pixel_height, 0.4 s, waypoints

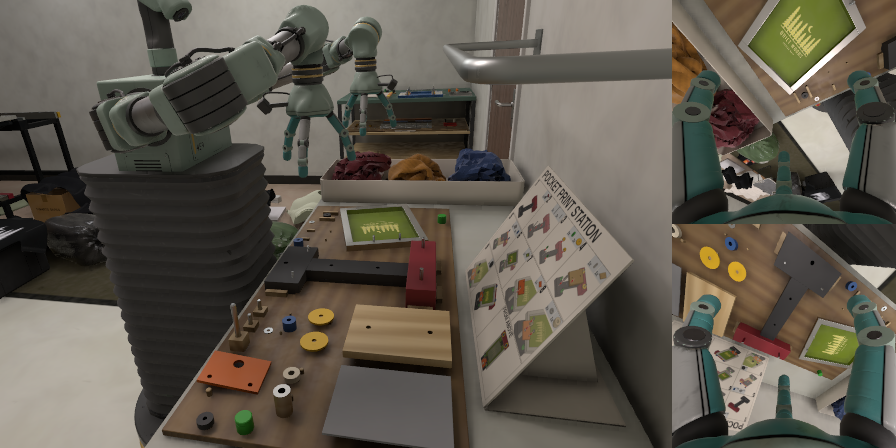R -57 215 857, 0 100 0, 20 0 98, 142, tips 0 -82 147, 71 41 147, -71 41 147. L 78 221 1238, 0 100 0, -20 0 -98, 142, tips 0 82 147, 71 -41 147, -71 -41 147. Base. Camera 521, -2 39 92, 100 6 0

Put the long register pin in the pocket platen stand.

R298180276500490500477t500515499i486492499m514492499 L366125300500500500500 B500500500
